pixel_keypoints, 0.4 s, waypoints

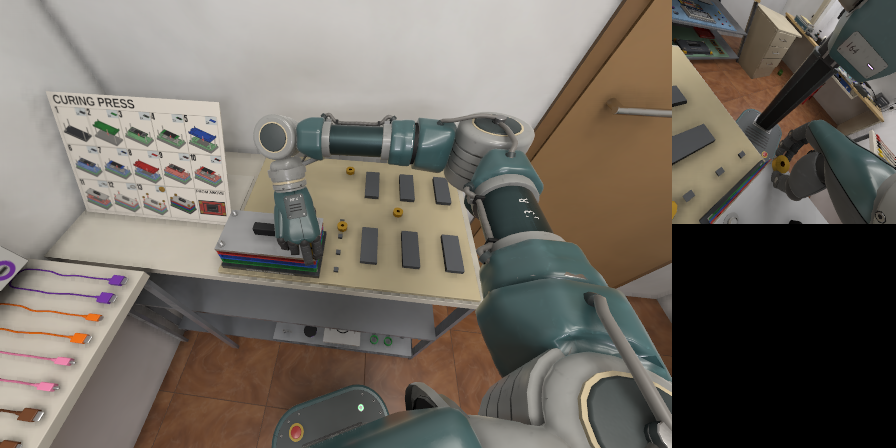R -53 49 538, 1 59 81, 24 78 -58, 20, tips 15 29 124, 24 64 125, 6 65 125, -10 40 61, -20 39 55. Base. Head -17 53. Camera 571, 0 -59 -80

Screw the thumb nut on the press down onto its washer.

R468480500476527492472542509t501509498i499495498m500495498r500500497l500501496 B500500500 E500500
